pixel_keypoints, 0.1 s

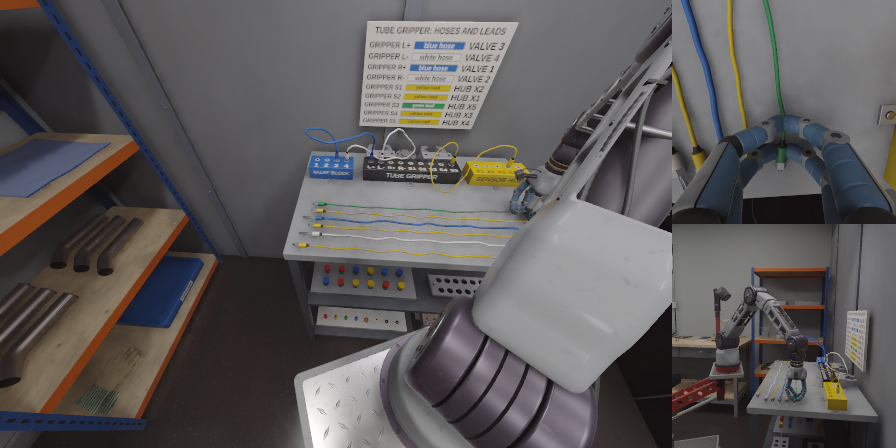R 579 -44 702, -2 67 74, 12 -74 66, 0, tips 19 -5 146, 18 5 145, -18 8 145, -18 -14 145. Camera 500, 0 -68 -74

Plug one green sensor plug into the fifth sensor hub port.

R708434508682484507679477506t500529481i500461471m500460471r500539474
